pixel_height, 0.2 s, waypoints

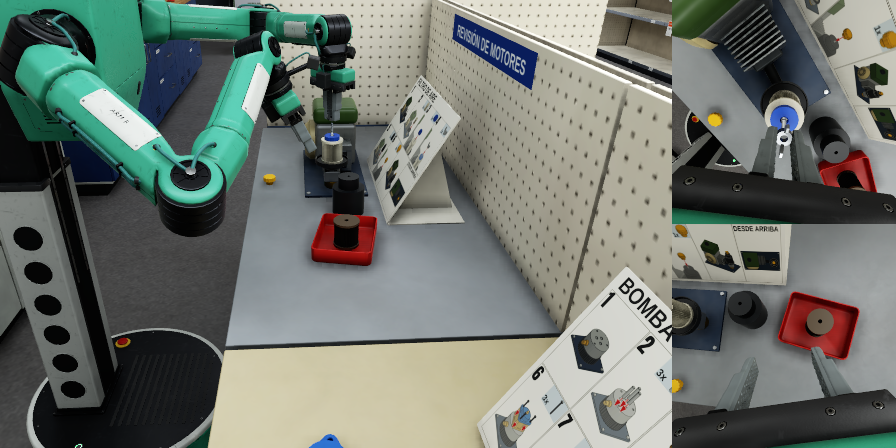R -63 385 1104, 42 89 14, 31 0 -95, 61. L -7 404 1357, -1 100 1, 76 1 -65, 16. Base. Camera 614, 0 47 88, 100 -1 0

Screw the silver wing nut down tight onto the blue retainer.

R305140229 L331117202500500500485 B500500500
